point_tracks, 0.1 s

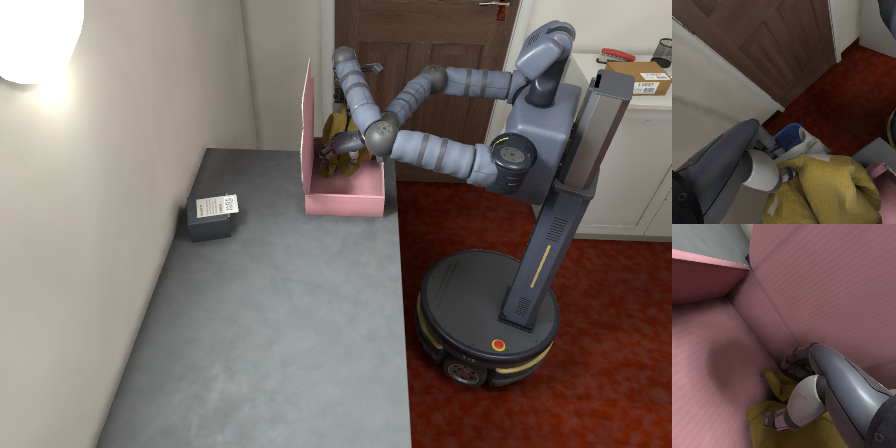R 7 -193 1655, -22 46 86, -98 -6 -21, 70, tips 15 4 125, 21 88 126, 4 89 125, -12 88 122, -28 91 108. L 46 -373 1718, -3 85 53, -13 52 -85, 2, tips 15 -33 125, 21 -50 125, 3 -50 127, -13 -47 122, -28 -49 109. Base. Camera 1879, 1 -71 -70
0: (345.9, 139.9, 1.552)
1: (350.7, 163.7, 1.664)
2: (323.3, 161.3, 1.645)
3: (0.015, 0.004, 0.125)
4: (0.021, 0.088, 0.126)
5: (0.004, 0.089, 0.125)
6: (-0.012, 0.088, 0.122)
7: (-0.028, 0.091, 0.108)
10: (350.6, 74.2, 1.655)
11: (348.5, 111.6, 1.709)
12: (349.2, 109.3, 1.727)
13: (0.015, -0.033, 0.125)
14: (0.021, -0.050, 0.125)
15: (0.003, -0.050, 0.127)
16: (-0.013, -0.047, 0.122)
17: (-0.028, -0.049, 0.109)
base: (0.000, 0.000, 0.000)

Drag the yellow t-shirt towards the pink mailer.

0: (346.0, 142.0, 1.558)
1: (350.2, 165.6, 1.671)
2: (323.5, 163.1, 1.652)
3: (0.015, 0.002, 0.125)
4: (0.021, 0.086, 0.126)
5: (0.004, 0.087, 0.125)
6: (-0.012, 0.086, 0.121)
7: (-0.028, 0.088, 0.109)
10: (350.7, 74.1, 1.654)
11: (348.6, 111.4, 1.709)
12: (349.2, 109.4, 1.726)
13: (0.018, -0.058, 0.116)
14: (0.020, -0.038, 0.120)
15: (0.005, -0.043, 0.123)
17: (-0.028, -0.050, 0.109)
